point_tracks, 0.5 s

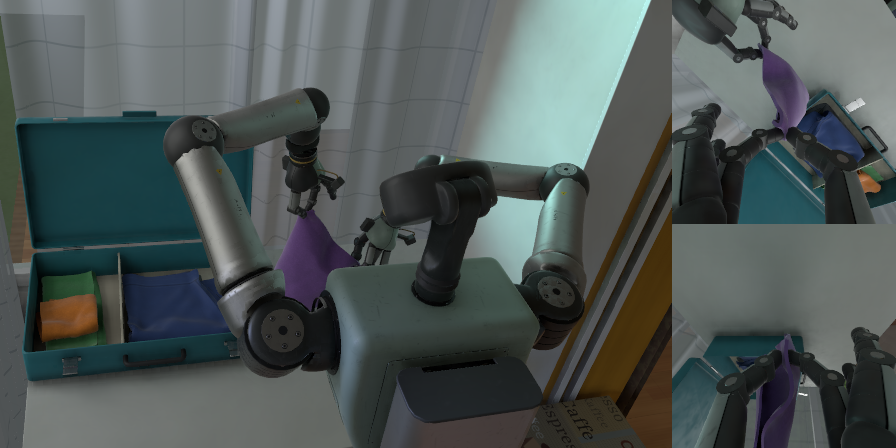R 50 97 1721, -52 72 45, 28 65 -71, 0, tips 0 -9 146, 23 81 144, 0 7 147, -23 77 145. L -68 -32 1603, 0 71 70, -55 58 -59, 0, tips 0 11 143, 23 -77 145, 0 -7 144, -23 -78 145. Base. Camera 1320, 13 -80 -59
0: (382.9, 227.5, 1.667)
1: (354.3, 260.3, 1.728)
2: (356.8, 265.9, 1.714)
3: (0.000, -0.009, 0.146)
4: (0.023, 0.081, 0.144)
5: (0.000, 0.007, 0.147)
6: (-0.023, 0.077, 0.145)
10: (302.9, 168.1, 1.519)
11: (302.1, 211.5, 1.597)
12: (307.3, 206.4, 1.609)
13: (0.000, 0.011, 0.143)
14: (0.023, -0.077, 0.145)
15: (0.000, -0.007, 0.144)
16: (-0.023, -0.078, 0.145)
base: (0.000, 0.000, 0.000)

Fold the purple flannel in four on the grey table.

0: (390.8, 218.4, 1.663)
1: (365.3, 251.4, 1.733)
2: (367.8, 257.2, 1.719)
3: (0.000, 0.020, 0.127)
5: (0.000, -0.034, 0.117)
6: (-0.023, 0.078, 0.145)
10: (299.4, 174.3, 1.531)
11: (301.4, 216.4, 1.610)
12: (304.6, 210.5, 1.623)
13: (0.000, -0.012, 0.130)
14: (0.023, -0.077, 0.146)
15: (0.000, 0.025, 0.122)
